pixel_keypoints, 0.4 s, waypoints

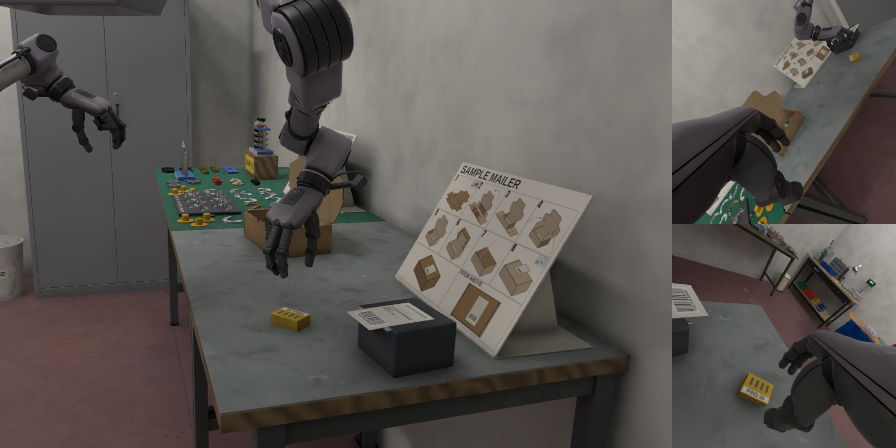R -73 73 1060, -4 97 23, -63 16 -76, 58, tips 15 10 124, 24 84 126, 5 83 125, -11 40 66, -27 38 60. L -555 -188 1406, 15 91 38, -99 14 6, 52, tips 15 -13 124, 24 -80 126, 5 -81 125, -11 -40 67, -27 -37 59. Base. Camera 420, 3 -97 -23

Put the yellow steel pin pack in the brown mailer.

R459475489470566489445581487t500499500i500500500m500500500r500500500l500500500 L252306500254384500280377500t500500500i500500500r500500500l500499500 B500500500
